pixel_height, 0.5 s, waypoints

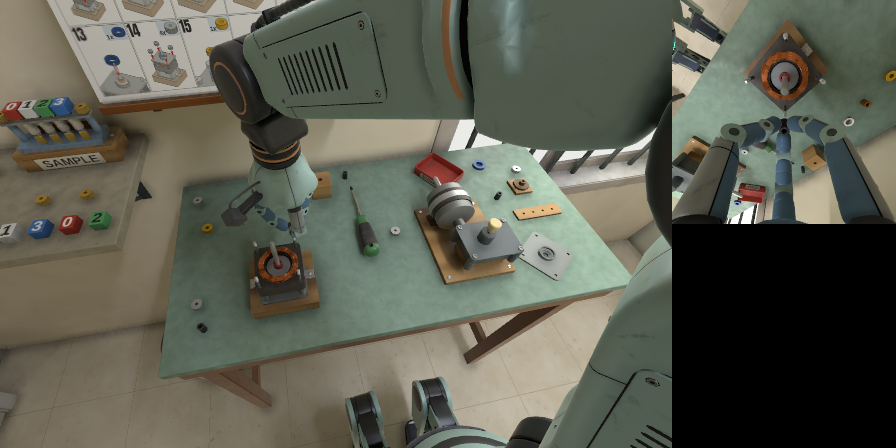R -73 413 299, 0 100 -1, -44 1 90, 9, tips 0 -12 147, 11 6 147, -12 6 147. Base. Camera 571, 0 81 59, 100 0 0

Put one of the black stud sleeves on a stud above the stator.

R291228143500500500491t500502499i496498498m504498498
